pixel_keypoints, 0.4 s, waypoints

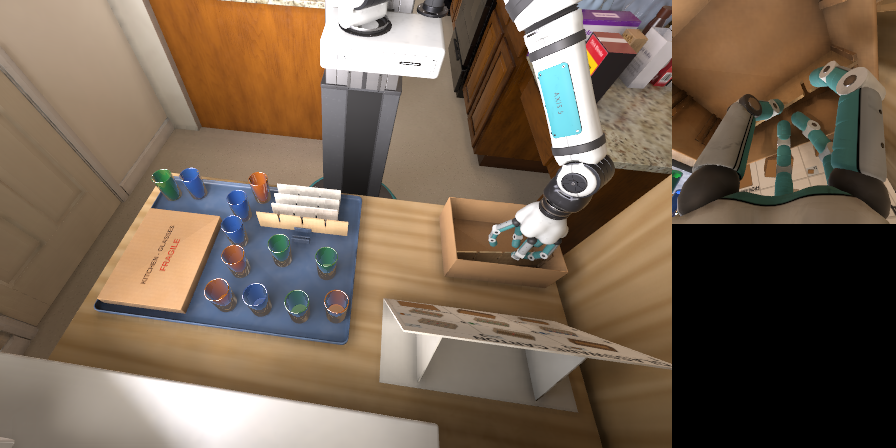R 459 61 766, -1 61 79, -1 79 -61, 18, tips 0 -14 146, 55 -18 147, 11 15 147, -11 15 147, -54 -18 147. Base. Camera 1552, 2 -56 -83

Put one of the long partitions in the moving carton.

R701498533673531529679553523t500500500i499500500m500500500r500500500l500500500 B500500500
